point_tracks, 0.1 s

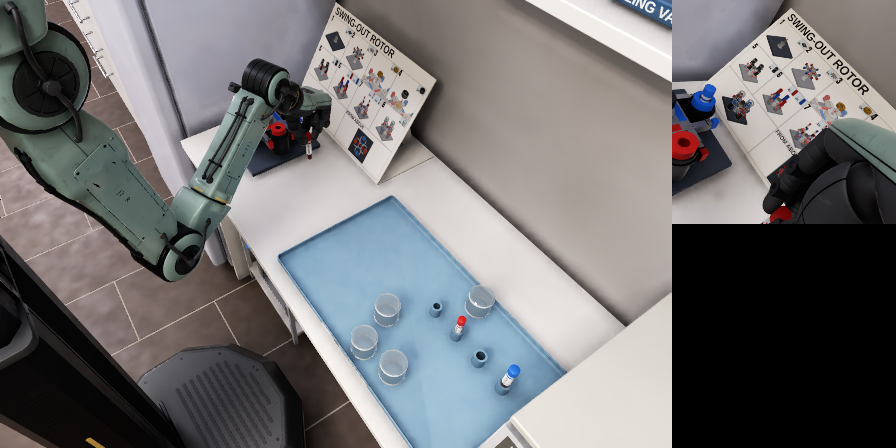R -67 -207 1144, 3 61 79, 55 -67 50, 5, tips 19 42 149, 32 65 151, 8 68 150, -14 51 68. Base. Camera 949, -2 -62 -79
0: (301.4, 91.3, 1.049)
1: (302.8, 137.0, 1.138)
2: (309.1, 130.7, 1.150)
3: (0.019, 0.042, 0.149)
4: (0.032, 0.065, 0.151)
5: (0.008, 0.068, 0.150)
6: (-0.014, 0.051, 0.068)
base: (0.000, 0.000, 0.000)

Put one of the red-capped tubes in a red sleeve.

0: (286.1, 75.3, 1.076)
1: (289.3, 120.4, 1.166)
2: (293.4, 115.3, 1.177)
3: (0.021, 0.053, 0.146)
4: (0.030, 0.059, 0.149)
5: (0.008, 0.063, 0.148)
6: (-0.014, 0.052, 0.068)
